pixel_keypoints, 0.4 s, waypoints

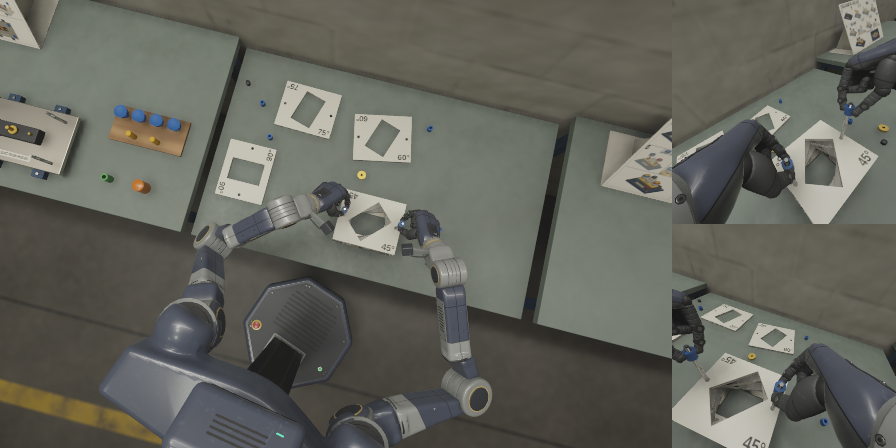R 191 0 1069, -41 0 91, 25 -96 11, 4, tips 17 33 124, 16 58 125, 6 45 63, -10 43 56, -22 41 51. L 23 -44 1075, 35 34 88, -57 82 -9, 3, tips 14 -33 124, 16 -58 125, 7 -45 63, -10 -43 56, -22 -42 51. Base. Camera 1278, 0 -11 -99

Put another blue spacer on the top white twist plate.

R592498505565502505567494504t502529487i506473486 L492450500506479500508473500t504470487i506530485
